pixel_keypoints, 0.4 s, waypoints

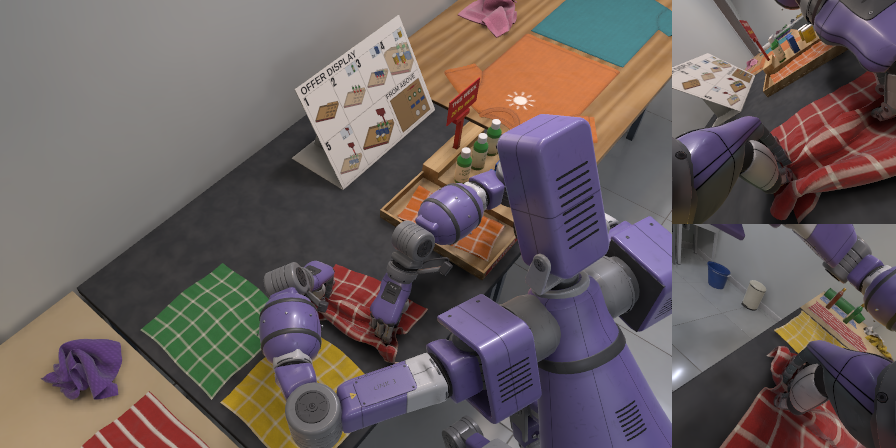R 124 235 1414, 3 64 77, -53 66 -53, 7, tips 15 40 125, 21 70 125, 4 54 126, -13 47 121. L -31 171 1474, 4 63 78, -46 70 -54, 0, tips 16 -43 122, 20 -57 125, 4 -55 124, -12 -52 122. Base. Camera 1256, -3 -64 -77

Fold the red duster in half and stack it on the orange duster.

R556613503556651502552660505t500507499i500500500m500499500r500502500 L483565502484615502488605502t502484493i500513495m501504498r500499500
